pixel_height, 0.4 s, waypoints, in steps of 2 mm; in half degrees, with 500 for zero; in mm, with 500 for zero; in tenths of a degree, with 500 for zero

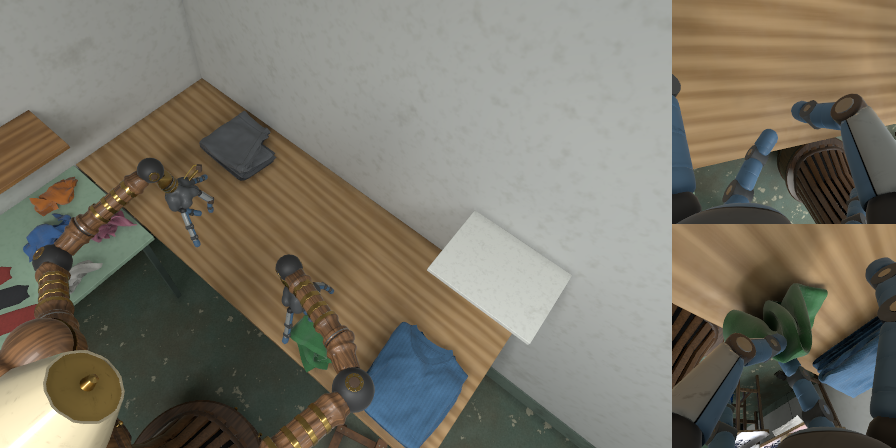R -4 1560 516, 23 95 -20, 73 -31 -61, 2, tips 0 -10 179, 115 0 177, -9 12 180, -124 0 174. L -408 1489 882, 42 91 2, 90 -42 5, 30, tips 0 25 179, 144 0 160, 0 -25 179, -146 0 158. Base. Camera 2520, 5 87 49, 100 -6 0

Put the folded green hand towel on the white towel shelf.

R292294442484499482498t500516491i500500500m508475485r494500496 L203210515500500500501t500500500i503500497m500499500r500500500 B500500500
